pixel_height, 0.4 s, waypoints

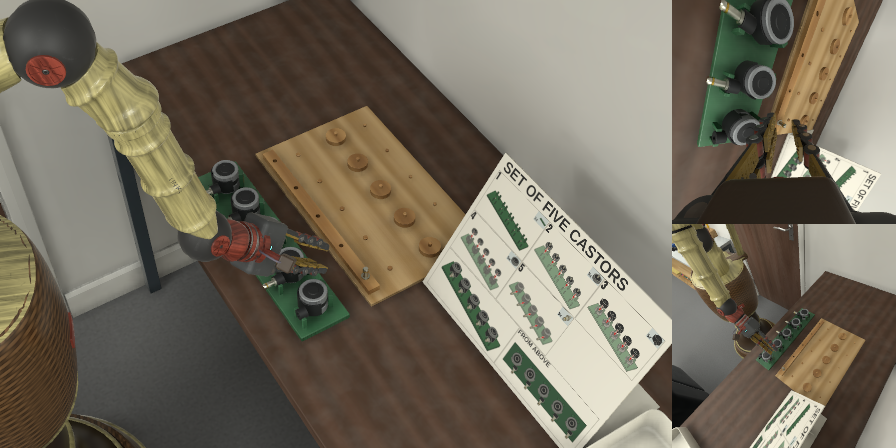R -45 1383 1077, 58 70 40, 36 -67 65, 25. Base. Camera 1491, 0 77 64, 100 1 0

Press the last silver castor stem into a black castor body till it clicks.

R345252102448436464500
